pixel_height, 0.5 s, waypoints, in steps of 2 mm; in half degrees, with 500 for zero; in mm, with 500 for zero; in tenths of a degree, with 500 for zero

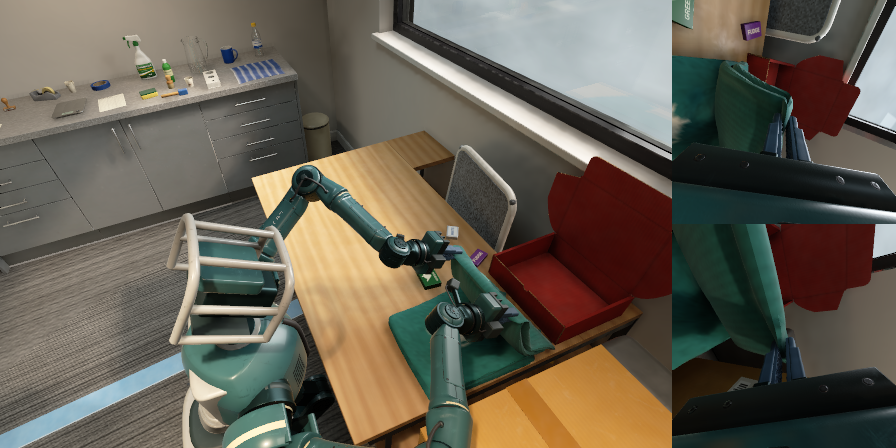R 345 785 518, 84 43 32, 40 -90 16, 7. L 265 781 716, 84 43 33, 39 -90 17, 7. Base. Camera 1820, -5 67 74, 100 8 0

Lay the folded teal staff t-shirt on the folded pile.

R467349473496500510499 L422285475496500511499 B500500500
